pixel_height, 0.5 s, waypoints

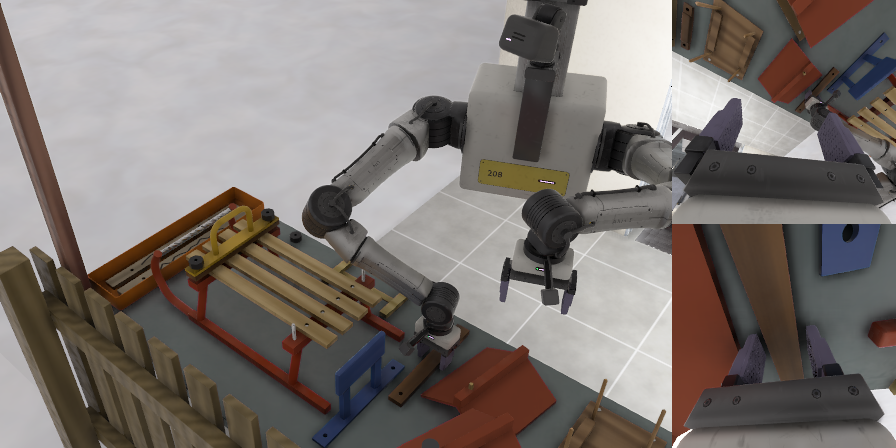R 212 1278 1120, -1 100 0, -76 0 65, 52. L 333 862 888, 0 100 0, -95 0 31, 94. Base. Camera 1298, -1 62 79, 100 2 0

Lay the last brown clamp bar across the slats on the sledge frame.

R430359018500500500500 L534295436 B500500500
